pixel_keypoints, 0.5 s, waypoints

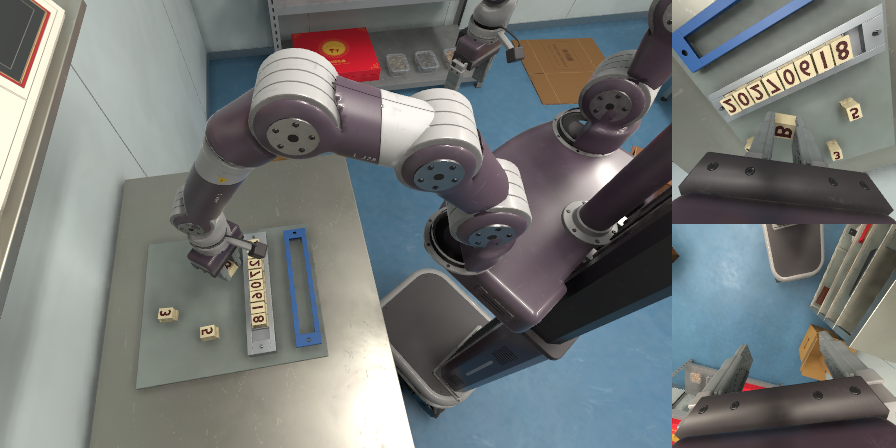R 293 -317 859, -1 51 86, -76 55 -33, 94. L -220 89 772, -2 50 87, -44 77 -45, 27. Base. Camera 806, 1 -51 -86

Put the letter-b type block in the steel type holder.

R645218500642276500610308500 L400601423409636444419631422 B500500500
